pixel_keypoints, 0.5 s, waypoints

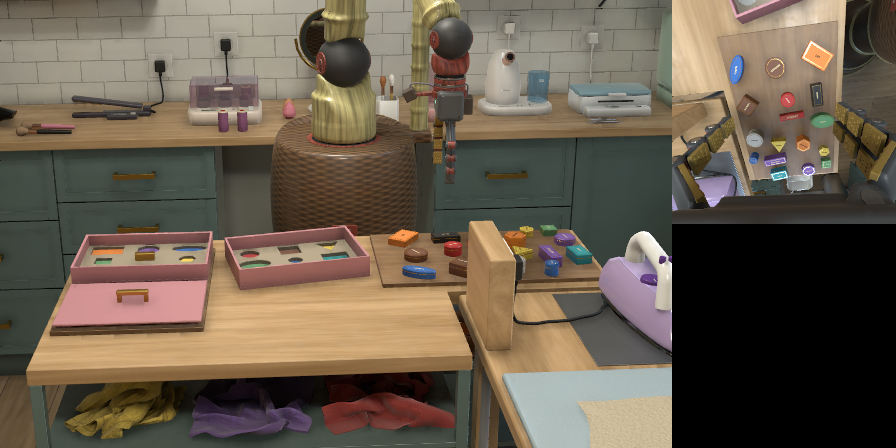R 227 -104 2164, 0 94 34, 1 -34 94, 132. Camera 829, -1 -94 -34

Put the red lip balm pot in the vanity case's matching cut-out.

R617402517617497527611472507
